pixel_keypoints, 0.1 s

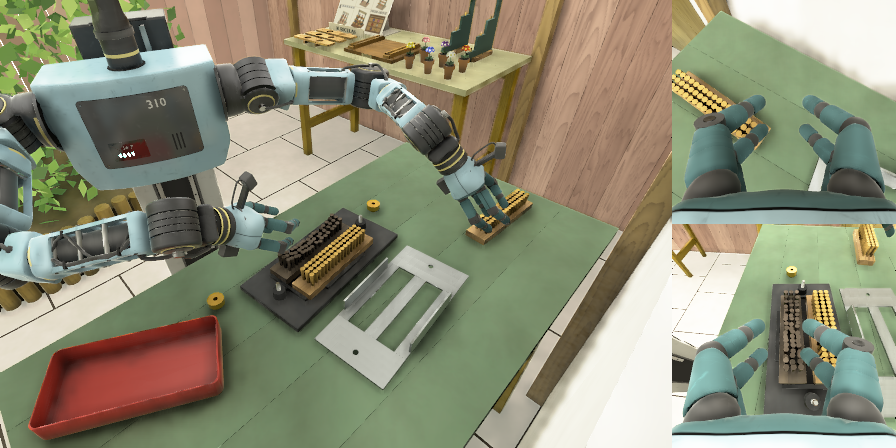R -105 4 717, 54 1 84, 77 39 -50, 38, tips 19 -27 131, 19 27 131, -19 27 131, -19 -27 131. L 312 -19 755, 67 68 28, -28 59 -76, 38, tips 19 27 131, 19 -27 131, -19 -26 131, -19 26 131. Base. Camera 582, -3 -77 -64

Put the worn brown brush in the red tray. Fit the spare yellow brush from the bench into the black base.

R403497513442489509461505513t500500500i500500500m500500500r500500500 L627418502665489516657462523t500500500i500500500m500500500r500500500 B500500500
